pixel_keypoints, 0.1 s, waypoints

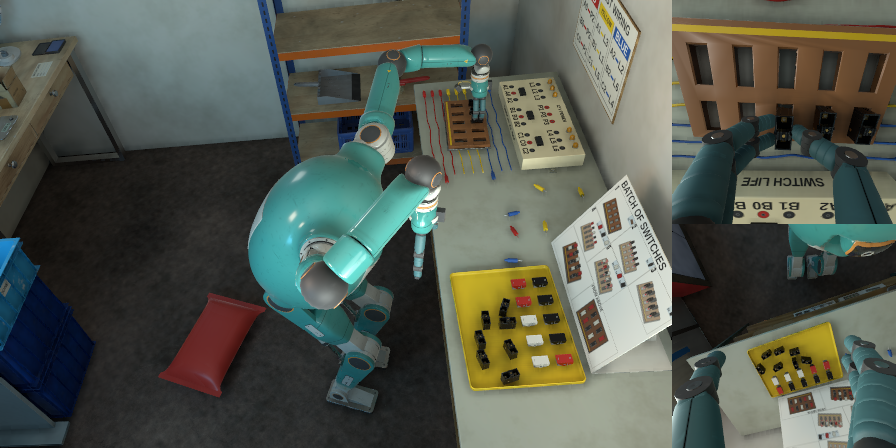R 203 53 1322, 12 66 74, 28 -74 61, 126, tips 0 -75 146, 12 74 147, -12 74 147. L 506 -396 2052, 13 67 73, 7 -74 67, 14, tips 0 16 145, 12 -16 146, -12 -16 146. Base. Camera 2188, -12 -66 -74

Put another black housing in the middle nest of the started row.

L641294503639333501640339505t500485494i500512496m500512496 B499500500
